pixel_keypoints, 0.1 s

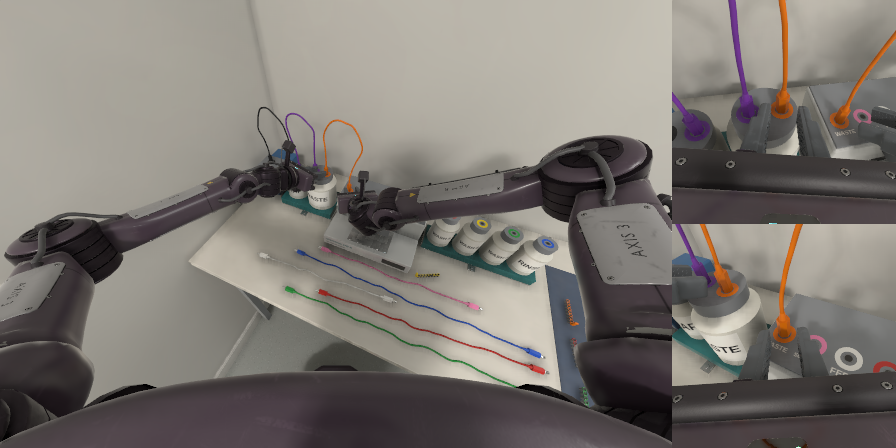R 50 -106 725, -11 -45 89, 99 -10 7, 26. L -57 -170 732, 57 -29 77, 77 50 -39, 26. Base. Head 0 52. Camera 673, 0 -61 -79

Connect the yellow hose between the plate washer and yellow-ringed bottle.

R532475446513455453528451454 L447431451483432455470420461 B500500500
